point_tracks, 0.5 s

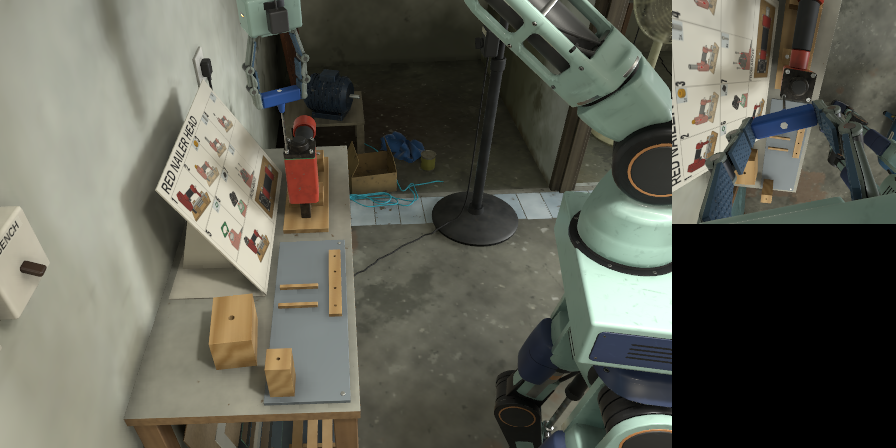R -106 -246 1021, 5 76 64, 91 -30 29, 75. Base. Camera 783, -4 -77 -64
0: (270.6, 27.4, 0.944)
1: (254.4, 97.2, 1.007)
2: (302.0, 85.4, 1.035)
base: (0.000, 0.000, 0.000)

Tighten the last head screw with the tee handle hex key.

0: (271.2, 32.1, 0.949)
1: (263.9, 89.0, 1.049)
2: (294.4, 102.0, 1.003)
